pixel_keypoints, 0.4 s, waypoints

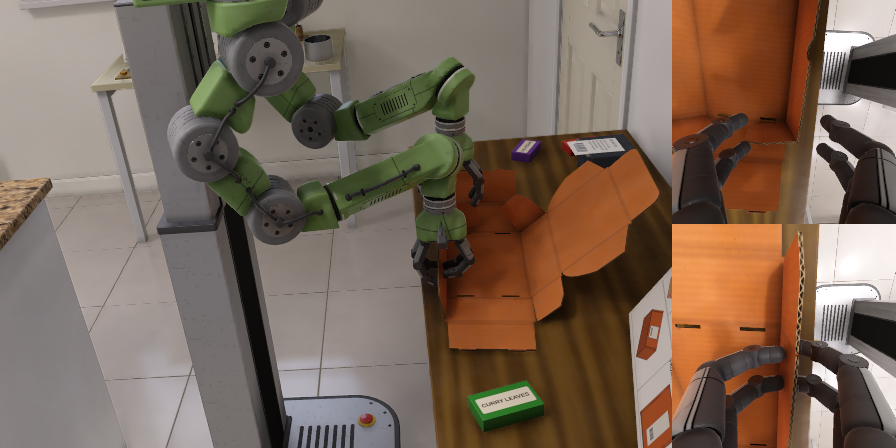R 207 100 1452, 11 87 48, -99 7 11, 6, tips 18 -6 125, 18 16 142, -18 8 128, -18 -7 130. L 238 -55 1572, 7 87 49, -100 3 9, 80, tips 19 48 147, 18 -48 146, -18 -48 146, -18 48 146. Base. Camera 849, -11 -87 -49

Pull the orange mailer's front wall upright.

R603488510610568510600568510t500500500i500500500m500488493r500514491 L609382500587461500632459501t500500499i500501500m500501500r500500500 B500500500
